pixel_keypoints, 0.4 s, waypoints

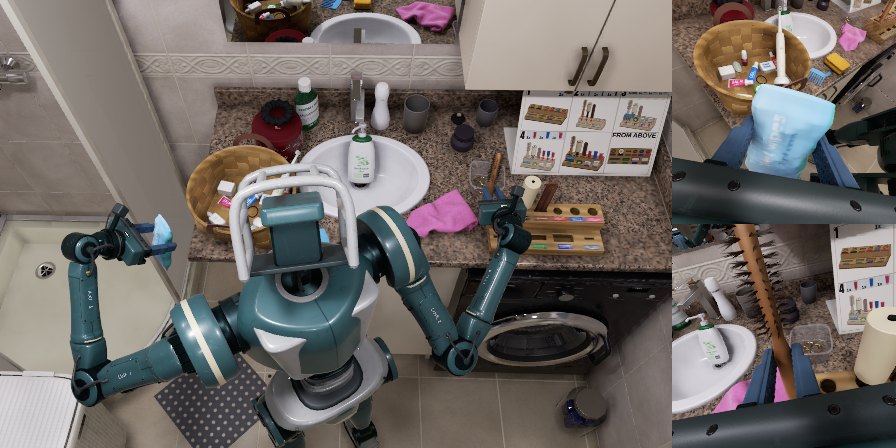R 407 -86 1534, -4 -58 82, 100 -6 1, 18. L -417 32 1410, 61 -9 79, 64 64 -42, 61. Base. Camera 2327, -2 -54 -84

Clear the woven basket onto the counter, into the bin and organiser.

R685506487669464487680463486 L283527500335533501320503499
